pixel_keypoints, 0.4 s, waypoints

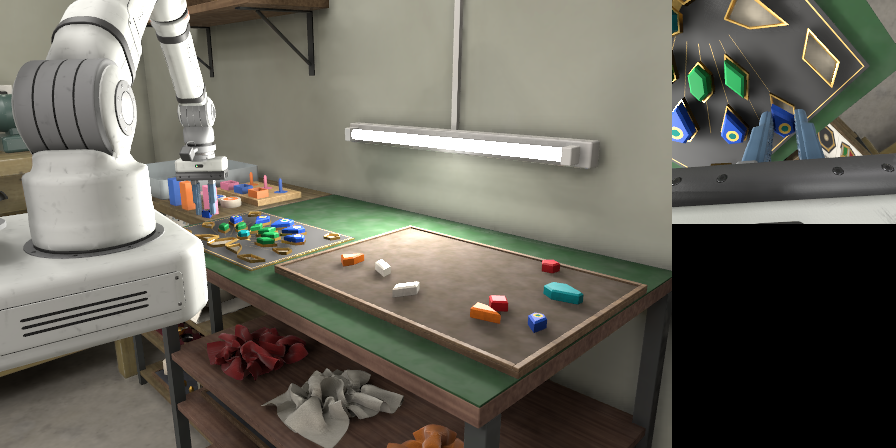R -306 -35 1298, 3 96 27, -100 3 1, 21. Base. Camera 355, -3 -96 -27

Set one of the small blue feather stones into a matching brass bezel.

R366407501378482502364483502 B500500500
